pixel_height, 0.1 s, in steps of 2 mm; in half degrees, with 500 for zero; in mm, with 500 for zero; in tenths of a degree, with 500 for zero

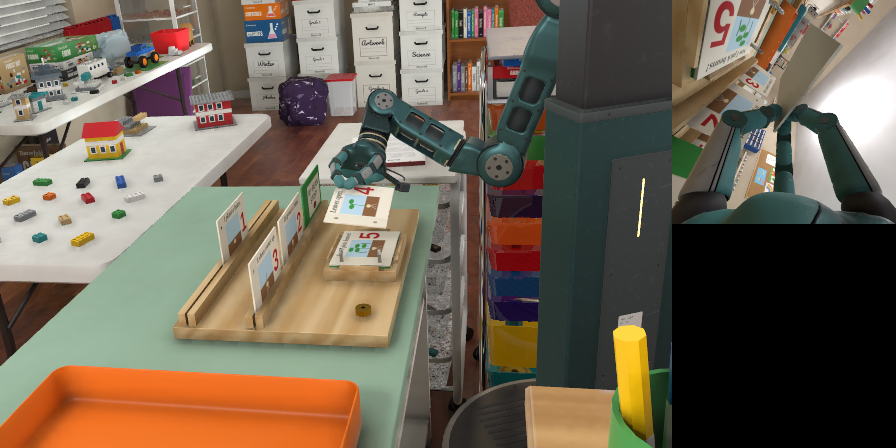R -17 435 1204, -33 5 -94, 7 -99 -8, 0, tips 0 -11 152, 5 3 152, -6 4 152. Base. Camera 1340, -3 39 92, 100 8 0

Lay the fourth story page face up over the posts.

R349200437499502490501t500513493i484490489m517490488 B500500500
